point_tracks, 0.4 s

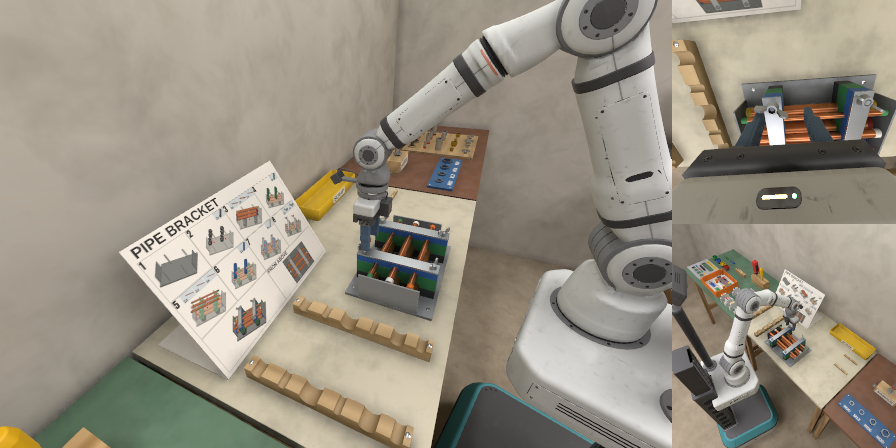R 83 34 751, 3 84 55, 41 -51 76, 56. Base. Camera 558, -4 -84 -54
0: (370.7, 193.1, 0.685)
1: (363.7, 245.5, 0.722)
2: (373.8, 228.6, 0.779)
base: (0.000, 0.000, 0.000)

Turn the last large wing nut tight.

0: (359.8, 188.0, 0.710)
1: (354.8, 239.2, 0.745)
2: (363.3, 222.9, 0.805)
